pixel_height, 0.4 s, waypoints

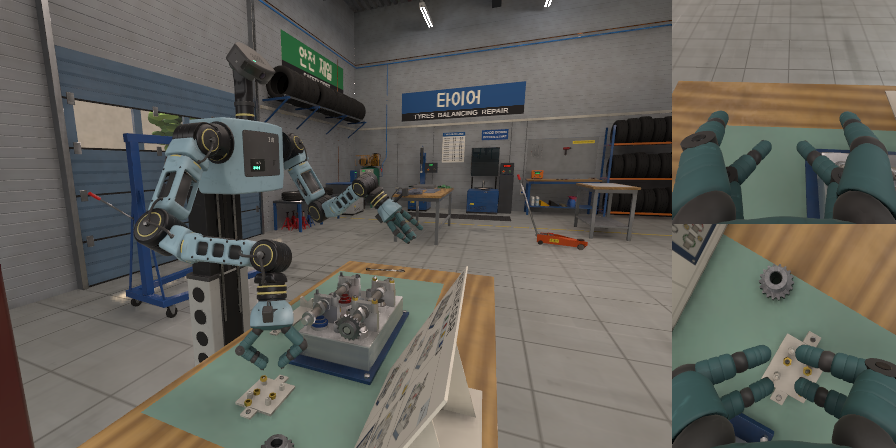R -126 388 595, 4 94 -34, -99 0 -11, 20, tips 19 -19 109, 19 18 109, -19 18 109, -19 -18 109. L 239 219 1058, 65 71 -26, -38 2 -92, 112, tips 19 66 131, 19 -66 131, -19 -22 132, -19 23 131. Base. Camera 463, 0 17 99, 100 1 0

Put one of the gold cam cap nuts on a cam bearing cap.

R270404008501509500501t500500500i500501500m500501500r500500500 L410233245500500500500t500500499i500500500m500500500r500500500 B500500500
